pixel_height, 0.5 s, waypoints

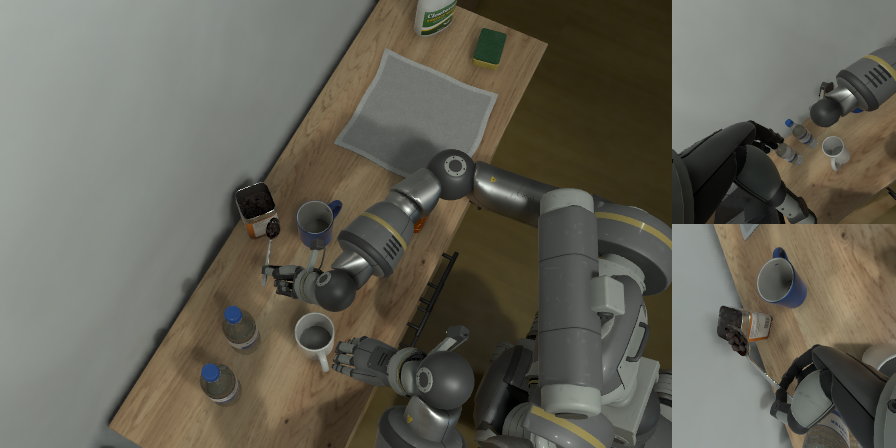R -140 1307 446, -96 20 22, 26 91 31, 0, tips 16 32 91, 17 42 91, 6 38 53, -9 36 47, -18 35 43. L 61 1080 218, 0 100 0, 88 0 -47, 81, tips 13 10 103, 18 -89 104, 3 -90 105, -11 -90 102, -24 -88 86. Camera 1470, 0 92 38, 100 0 0

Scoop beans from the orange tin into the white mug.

R294320161503472499501t501511494i502490493m500500500r500499500l500500500 L373362390500500500500
